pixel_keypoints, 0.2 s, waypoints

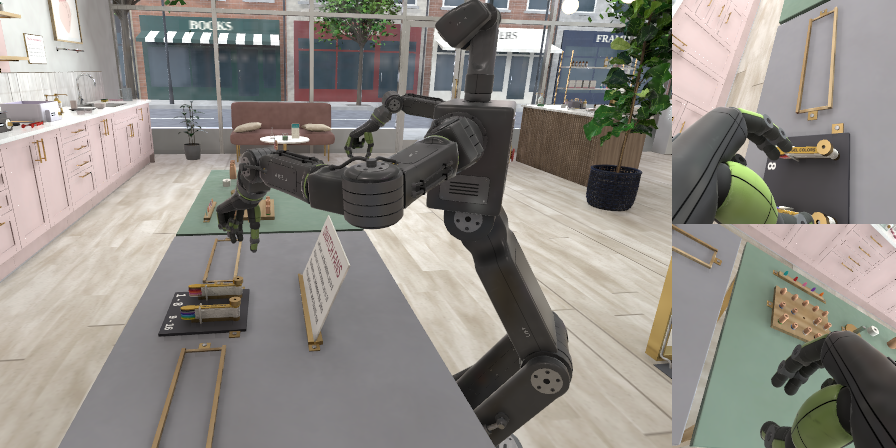R 84 -239 1634, -2 95 32, -98 -8 16, 33, tips 15 23 124, 24 70 126, 6 71 125, -10 40 66, -22 39 60. L -208 40 1039, -3 95 31, 65 26 -72, 59, tips 15 -10 124, 24 -84 125, 7 -84 125, -10 -41 66, -21 -39 60. Base. Camera 561, 2 -95 -32

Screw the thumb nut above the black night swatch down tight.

R524349500t500499500i500500500m500499500r500500500l500500500 L409422462423509465399496463t500502500i500499500m500499500r500500500l500500500 B500500500
